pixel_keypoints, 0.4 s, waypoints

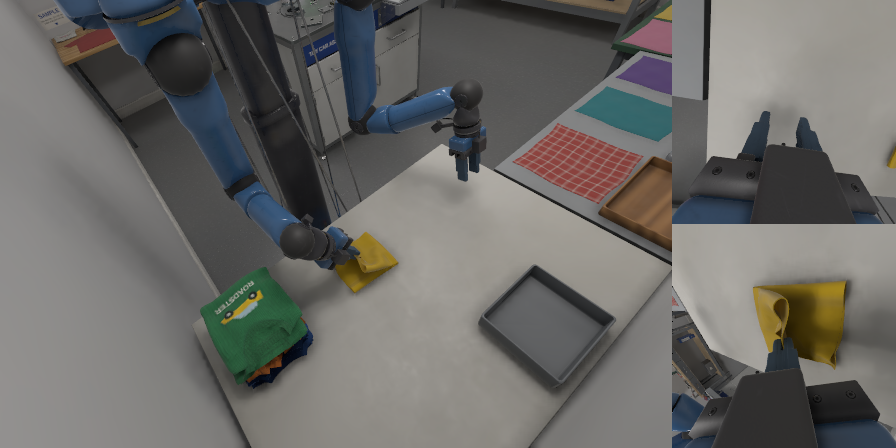R 45 77 870, 57 18 80, -55 81 21, 3. L 378 -148 929, 27 75 61, -78 54 -32, 39. Base. Camera 796, -16 -61 -78

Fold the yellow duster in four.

R482552517512551514509558513 L629364500 B500500500
